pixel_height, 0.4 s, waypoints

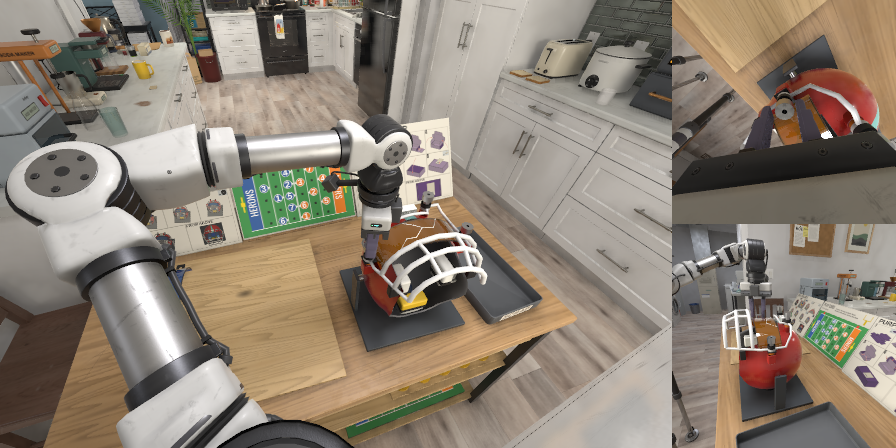R 70 422 391, -1 100 0, 9 0 100, 32. Base. Head -25 43. Camera 700, 0 68 73, 100 0 0

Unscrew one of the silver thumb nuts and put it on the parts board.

R369243279500497500500 B500500500 E499500
